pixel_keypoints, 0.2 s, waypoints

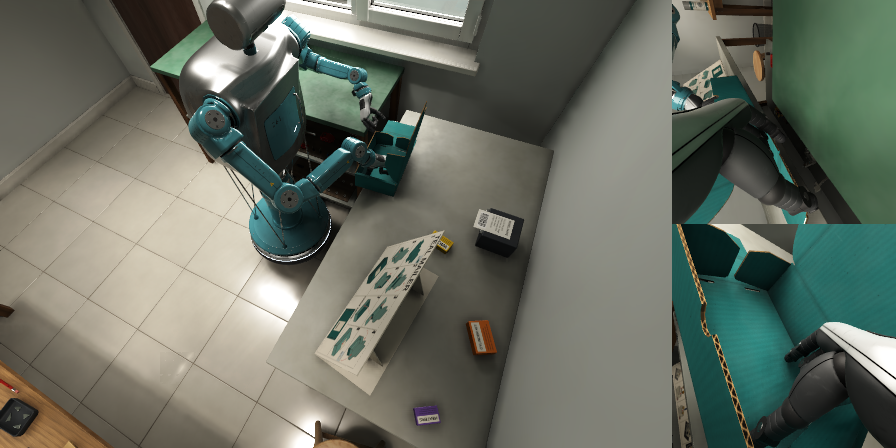R 174 -187 1277, 7 50 86, 98 -20 3, 67, tips 14 -11 123, 15 98 126, 6 45 64. L 190 -429 1432, 75 50 43, 38 -86 34, 50, tips 15 -1 125, 15 -89 126, 6 -44 73. Base. Camera 1805, -6 -51 -86

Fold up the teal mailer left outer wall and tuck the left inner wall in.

R545400508534433507551428508t501505502i501500500m500499503 L526330505549349502545364505t500498499i500499500m500500500 B500500500
